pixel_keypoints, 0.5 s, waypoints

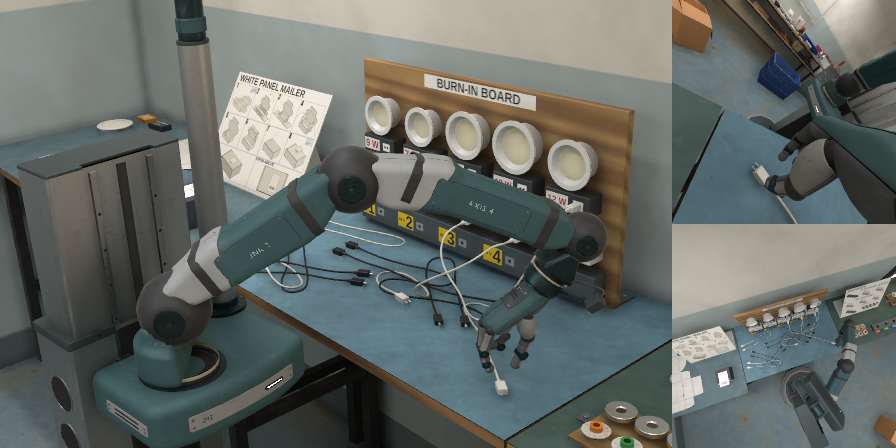R 263 219 1410, 2 87 50, -98 12 -16, 15, tips 15 26 125, 16 68 125, 6 44 74. Base. Camera 802, -5 -92 -38

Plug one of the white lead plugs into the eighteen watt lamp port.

R669646514675734513652739513t500500500i500500500m500500500
